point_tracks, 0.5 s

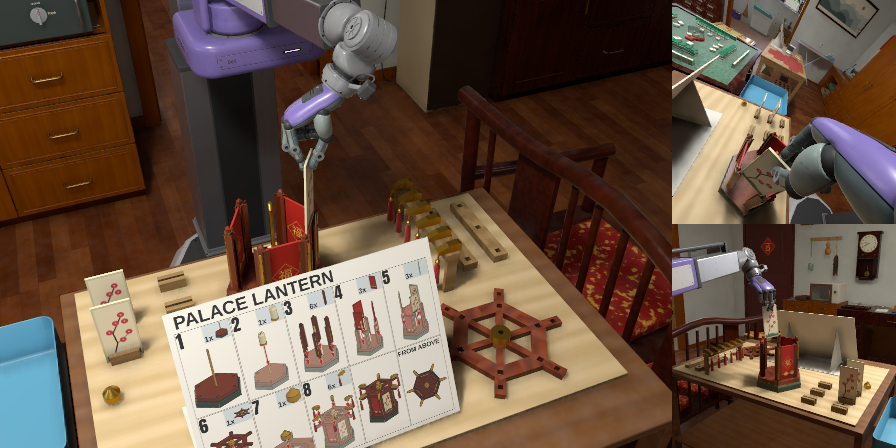R -46 -105 1204, 5 85 52, -100 8 -3, 0, tips 17 42 122, 21 57 121, 5 54 120, -8 31 78, -18 32 70. Base. Camera 1803, -1 -77 -64
0: (302.5, 93.8, 1.141)
1: (313.7, 160.5, 1.204)
2: (301.9, 161.4, 1.204)
3: (0.017, 0.042, 0.122)
4: (0.021, 0.057, 0.121)
5: (0.005, 0.054, 0.120)
6: (-0.008, 0.031, 0.078)
7: (-0.018, 0.032, 0.070)
base: (0.000, 0.000, 0.000)

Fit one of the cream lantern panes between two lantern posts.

0: (301.7, 101.3, 1.140)
1: (313.4, 166.4, 1.207)
2: (301.6, 167.4, 1.206)
3: (0.017, 0.054, 0.117)
4: (0.020, 0.051, 0.119)
5: (0.005, 0.048, 0.117)
6: (-0.009, 0.031, 0.077)
7: (-0.017, 0.032, 0.071)
